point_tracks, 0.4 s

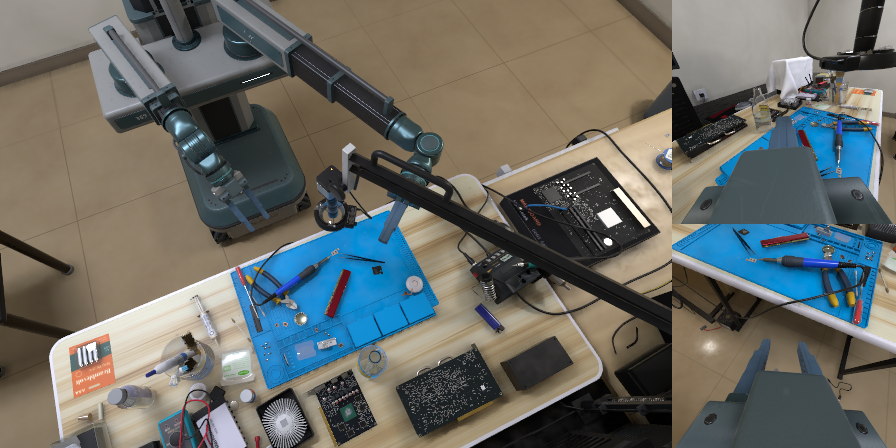R -207 -8 1065, 52 74 43, -71 65 -27, 40. L 107 29 884, -46 85 -26, -89 -42 20, 0. Camera 981, -2 -41 -91
0: (228.1, 184.5, 1.013)
1: (265.3, 212.6, 1.073)
2: (248.1, 227.3, 1.057)
10: (406.3, 191.0, 0.915)
11: (379.5, 234.4, 0.886)
12: (387.8, 238.2, 0.882)

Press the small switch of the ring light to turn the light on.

10: (396.9, 193.0, 0.885)
11: (368.1, 232.2, 0.832)
12: (376.8, 236.5, 0.828)
